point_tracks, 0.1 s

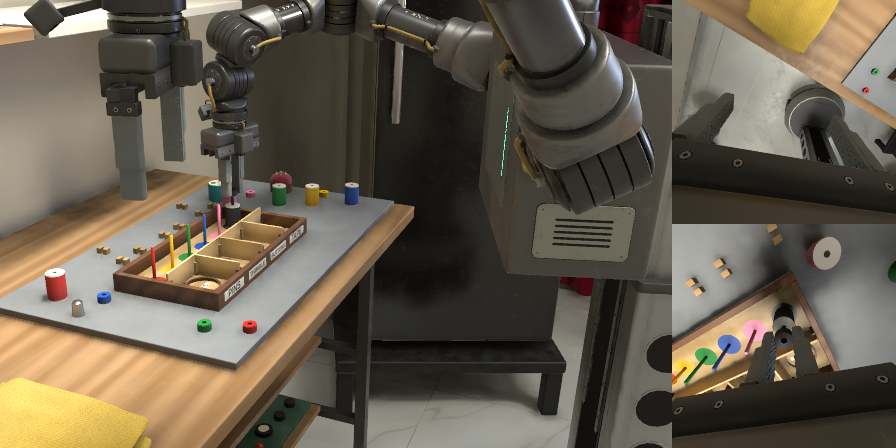R -200 -70 1421, -2 93 36, 59 -28 76, 20. L -166 -54 680, -2 93 36, 8 -36 93, 110. Camera 549, 2 -93 -36
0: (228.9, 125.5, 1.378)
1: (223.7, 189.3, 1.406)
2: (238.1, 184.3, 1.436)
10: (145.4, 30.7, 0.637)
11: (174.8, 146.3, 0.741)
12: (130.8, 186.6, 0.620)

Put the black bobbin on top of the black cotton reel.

0: (229.5, 132.4, 1.382)
1: (227.5, 194.6, 1.418)
2: (234.7, 192.0, 1.433)
10: (145.4, 30.6, 0.637)
11: (174.8, 146.3, 0.741)
12: (130.7, 186.5, 0.620)
